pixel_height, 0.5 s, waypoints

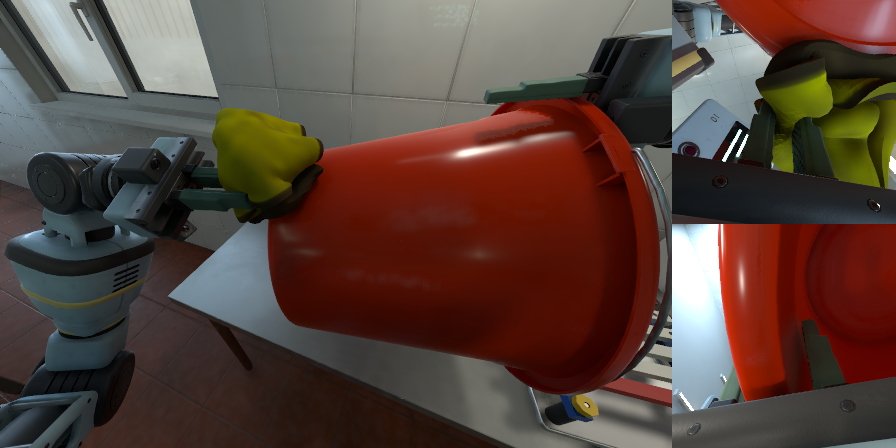R 171 67 260, -94 15 31, 15 99 -3, 31. L -99 128 209, 98 -5 -17, 14 -38 92, 15. Base. Head 0 40. Camera 614, 0 64 77, 100 0 0

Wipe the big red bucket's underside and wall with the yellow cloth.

R493113550500500505469 L235244446544498493493 B500500500
